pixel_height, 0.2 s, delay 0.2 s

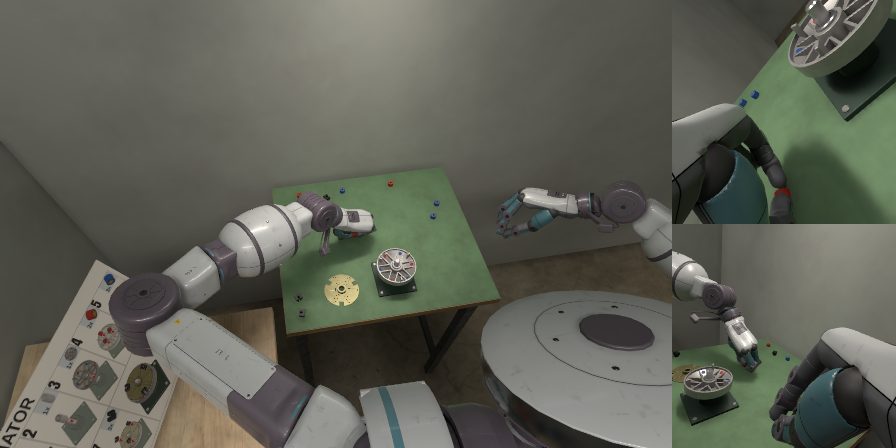R 433 844 584, -48 86 -15, -70 -28 66, 0, tips 21 51 153, 30 65 155, 6 64 154. L 54 1016 687, -5 95 30, -97 3 -24, 0, tips 24 -42 133, 27 -71 135, 8 -54 89. Base. Camera 1029, 0 81 58, 100 0 0

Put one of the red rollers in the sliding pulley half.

R505229185t501503499i499498500m501499499 L355231037498494498500t500496499i500504499m500500495 B500500500
